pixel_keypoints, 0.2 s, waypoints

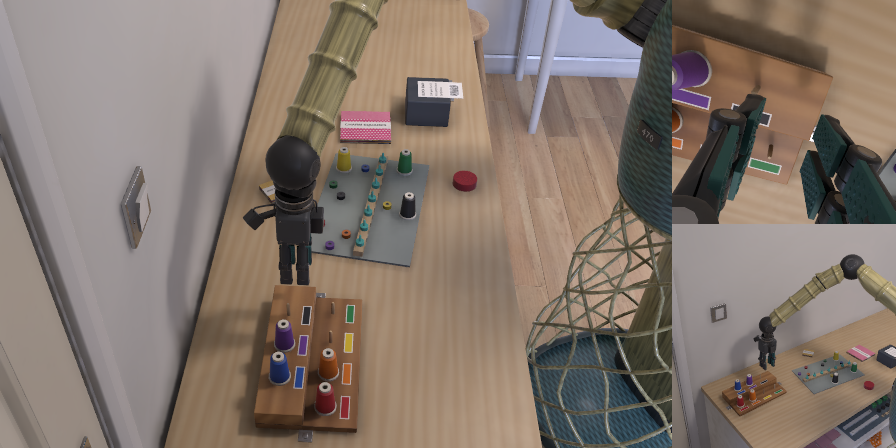R -72 76 1330, -1 75 66, 6 -66 75, 40. Base. Camera 1080, 0 -75 -67

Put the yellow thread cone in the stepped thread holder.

R465457533465549530468513532 B500500500
